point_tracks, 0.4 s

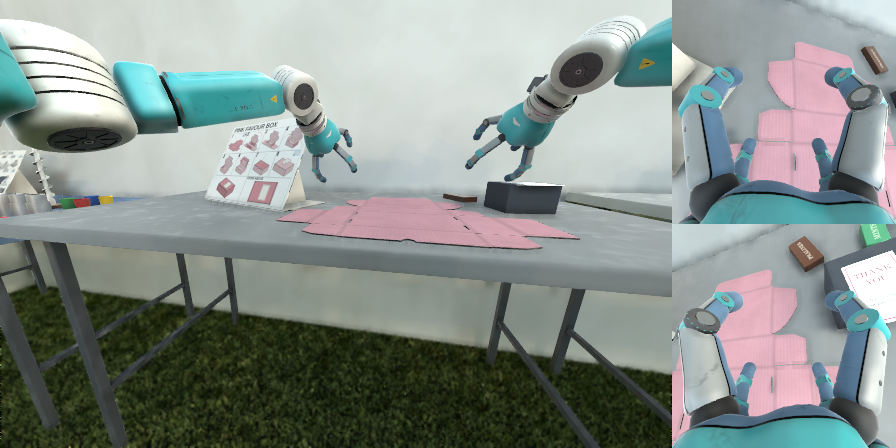R 351 -153 500, 3 32 95, 38 87 -31, 103, tips 0 -58 123, 58 0 123, 0 58 123, -58 0 123. L 0 -166 590, 36 35 86, 58 -81 8, 103, tips 0 58 124, 58 0 123, 0 -58 124, -58 0 124. Base. Head 10 14. Camera 118, 0 -97 -25
0: (536.1, 112.1, 0.387)
1: (476.4, 133.9, 0.519)
2: (509.4, 176.7, 0.481)
3: (0.000, -0.058, 0.123)
4: (0.058, 0.000, 0.123)
5: (0.000, 0.058, 0.123)
6: (-0.058, 0.000, 0.123)
10: (315.1, 127.2, 0.486)
11: (348.6, 141.7, 0.595)
12: (321.5, 178.4, 0.585)
13: (0.000, 0.058, 0.124)
14: (0.058, 0.000, 0.123)
15: (0.000, -0.058, 0.124)
16: (-0.058, 0.000, 0.124)
base: (0.000, 0.000, 0.000)
head: (0.179, 0.251)

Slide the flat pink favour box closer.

0: (518.3, 138.0, 0.427)
1: (468.4, 155.0, 0.556)
2: (494.8, 189.7, 0.524)
3: (0.000, -0.055, 0.123)
4: (0.055, 0.000, 0.124)
5: (0.000, 0.055, 0.124)
6: (-0.055, 0.000, 0.124)
10: (318.9, 147.5, 0.523)
11: (348.5, 160.2, 0.630)
12: (325.5, 189.8, 0.623)
13: (0.000, 0.055, 0.124)
14: (0.055, 0.000, 0.123)
15: (0.000, -0.055, 0.123)
16: (-0.055, 0.000, 0.123)
